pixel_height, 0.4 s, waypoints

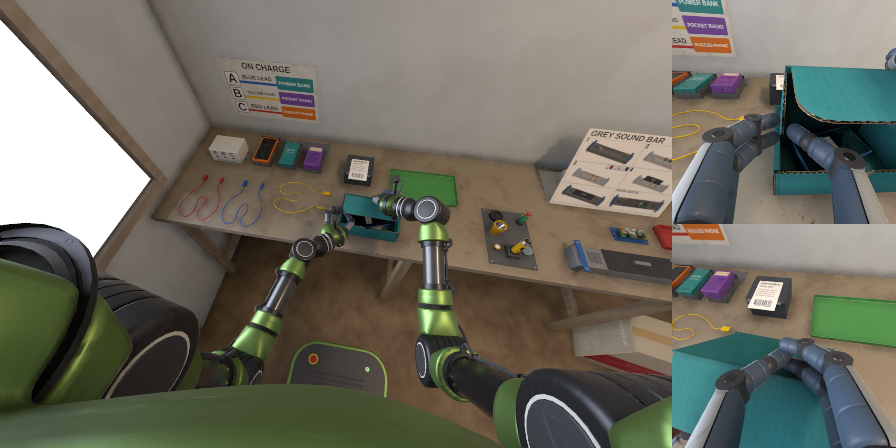R 163 687 528, -7 64 77, 100 -1 9, 0, tips 0 -1 143, 12 4 145, -12 3 146. L 21 750 502, 24 27 93, 97 4 -26, 7, tips 0 12 144, 12 -12 144, -12 -12 146. Base. Camera 874, 0 86 52, 100 0 0

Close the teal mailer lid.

R383195185t500498501i500503501m500500499 L328210179481524504494t500495502i500504502m500507501 B500500500
